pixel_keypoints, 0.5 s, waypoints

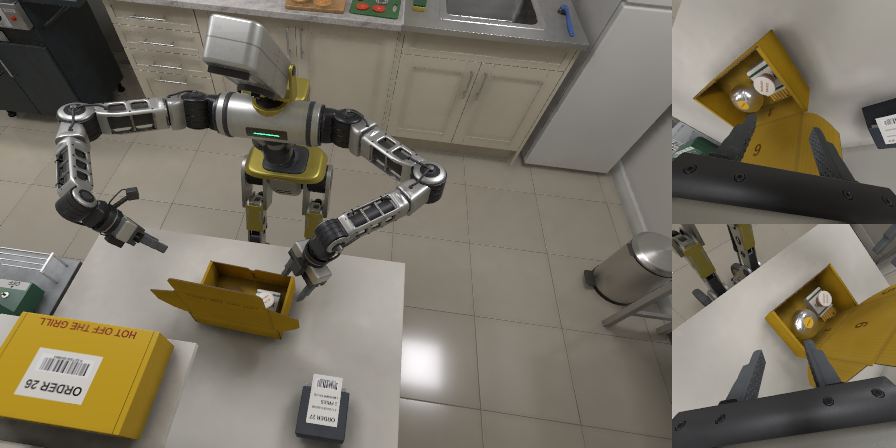R -465 52 998, 51 46 73, 70 27 -66, 50. L -110 156 993, -48 63 62, 52 77 -38, 68. Base. Camera 1118, 4 -56 -83

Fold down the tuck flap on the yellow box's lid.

R266519459319532446317559436 L504601428472641439474602442 B500500500
